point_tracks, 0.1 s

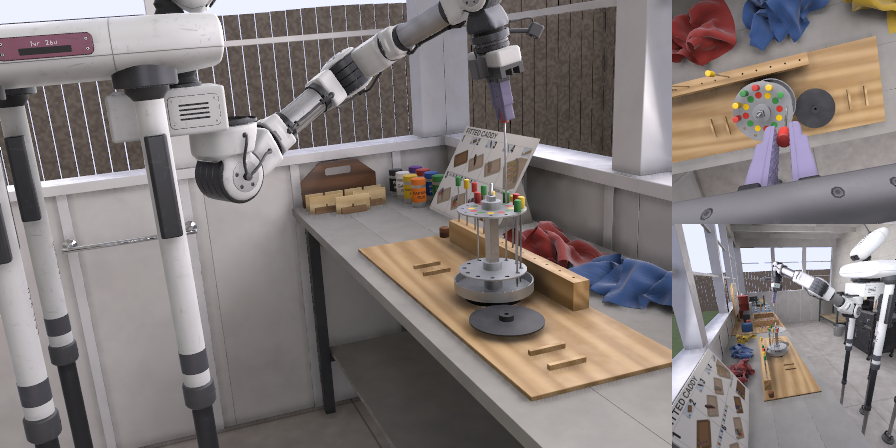R 318 -209 1189, 27 91 30, 28 23 -93, 13. Base. Camera 1376, -8 -96 -26
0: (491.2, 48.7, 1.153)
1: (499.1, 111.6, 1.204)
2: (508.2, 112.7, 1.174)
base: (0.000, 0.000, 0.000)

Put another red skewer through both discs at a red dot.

0: (491.1, 58.9, 1.157)
1: (499.6, 121.3, 1.206)
2: (507.3, 122.4, 1.180)
